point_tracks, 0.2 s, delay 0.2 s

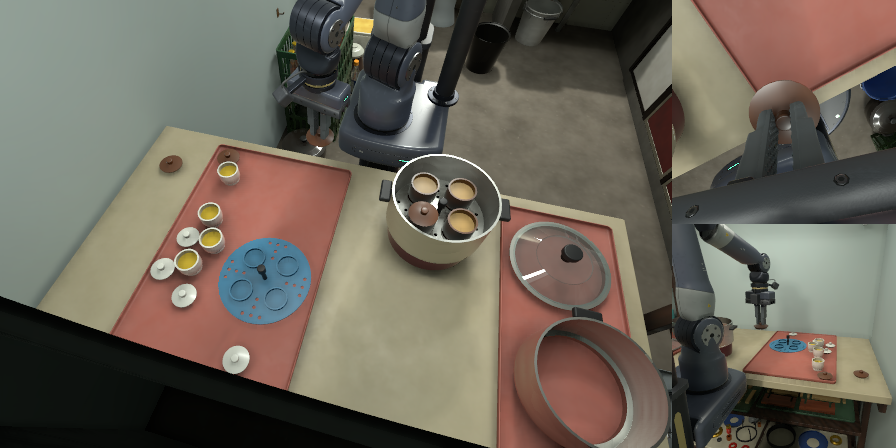R -35 -197 739, -3 50 86, -89 -41 21, 14. Base. Camera 738, 1 -52 -86
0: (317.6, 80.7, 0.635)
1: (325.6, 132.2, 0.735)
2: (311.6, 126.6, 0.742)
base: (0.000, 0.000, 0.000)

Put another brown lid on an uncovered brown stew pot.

0: (367.4, 81.8, 0.598)
1: (366.3, 134.7, 0.699)
2: (357.2, 131.4, 0.703)
